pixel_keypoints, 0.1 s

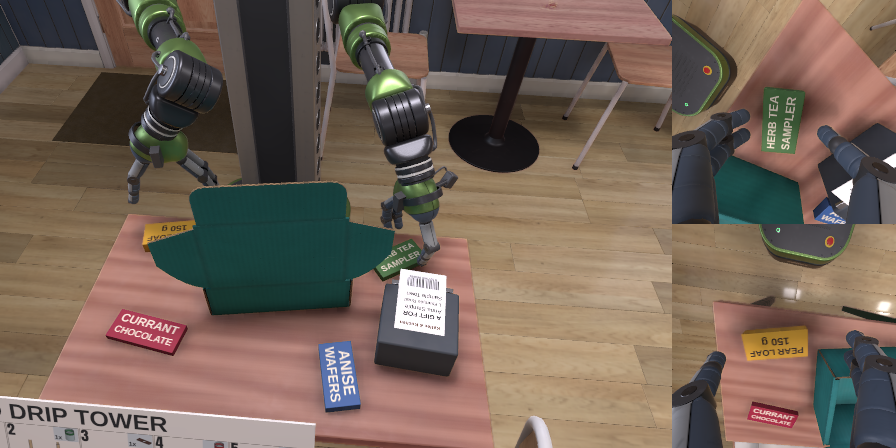R -293 -56 903, -2 67 74, 99 -9 11, 126, tips 0 -74 146, 12 74 147, -12 74 147. L 129 30 897, -2 67 74, 49 66 -58, 73, tips 0 45 146, 12 -44 147, -12 -44 147. Base. Camera 742, 2 -67 -74

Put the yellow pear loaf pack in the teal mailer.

R306362517283442518364438512t500500500i500500500m500500500 L556452499563552496537495502t500501500i500499500m500499500 B508508521
